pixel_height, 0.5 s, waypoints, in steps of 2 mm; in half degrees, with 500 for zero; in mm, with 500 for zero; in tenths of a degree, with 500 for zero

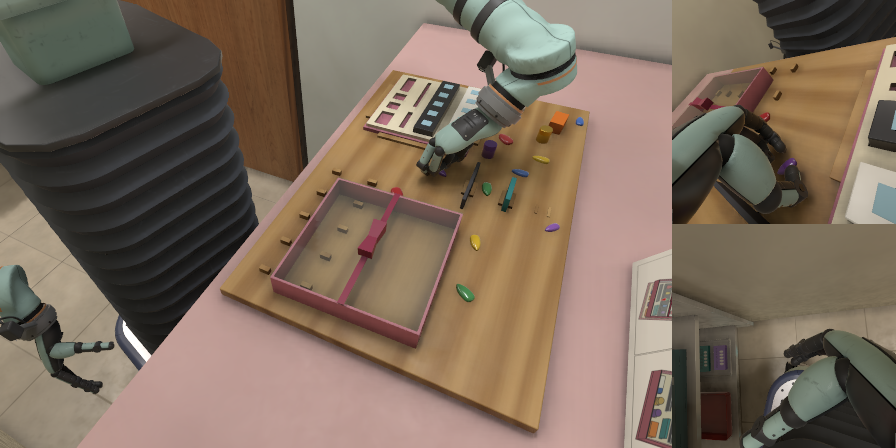R -427 704 312, 88 47 -3, -44 80 -41, 81, tips 13 -10 103, 18 89 104, 3 90 105. L 151 436 509, -8 98 17, 86 -1 51, 10, tips 15 -24 91, 14 -55 92, 6 -37 62. Base. Camera 1255, -2 74 67, 100 2 0

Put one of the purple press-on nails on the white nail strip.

R100366276500500500500t500500500i500500500m500500500 L437172406500500500501t500500500i500499500m500500500 B500500500
